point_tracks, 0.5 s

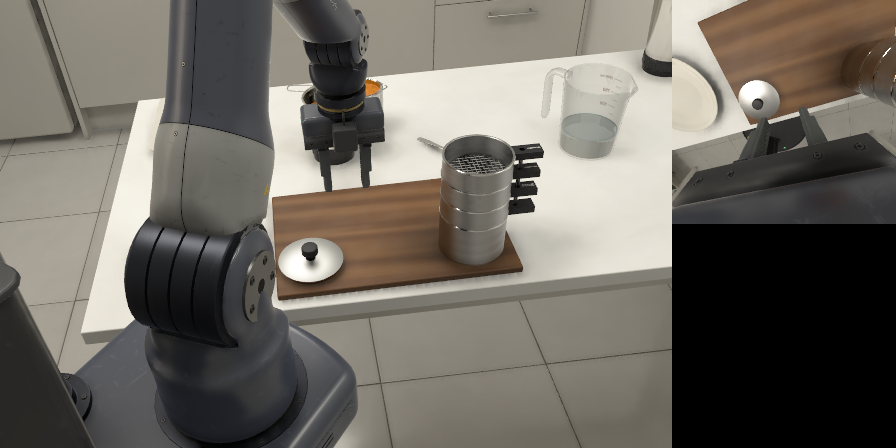R 16 -65 1021, 7 77 63, 99 -11 3, 44. Base. Camera 769, -6 -77 -64
0: (340.3, 107.3, 0.945)
1: (324.0, 181.2, 1.020)
2: (367.2, 176.4, 1.022)
base: (0.000, 0.000, 0.000)

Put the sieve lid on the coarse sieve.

0: (299.6, 160.4, 0.993)
1: (286.4, 227.2, 1.068)
2: (327.8, 222.7, 1.070)
